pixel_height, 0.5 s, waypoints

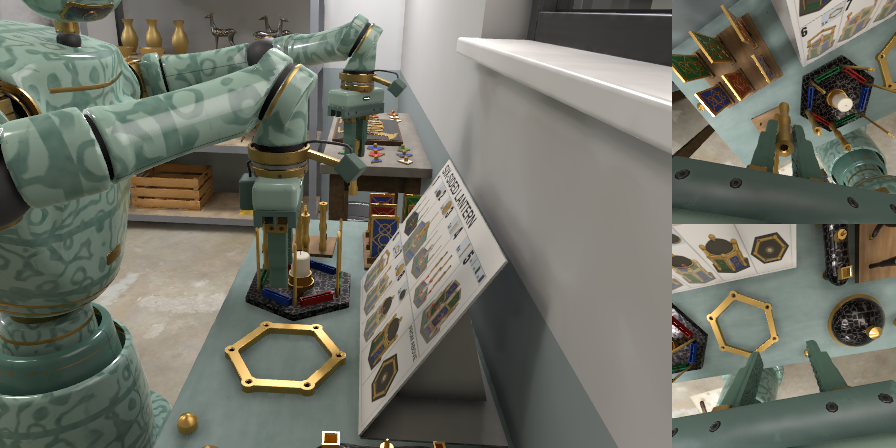R -59 294 578, 1 100 0, -1 0 -100, 52. L 44 261 1017, 0 100 0, -71 0 -70, 17. Base. Camera 516, 1 38 93, 100 -3 0

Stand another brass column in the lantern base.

R281264222 L342167240500500500494 B500500500
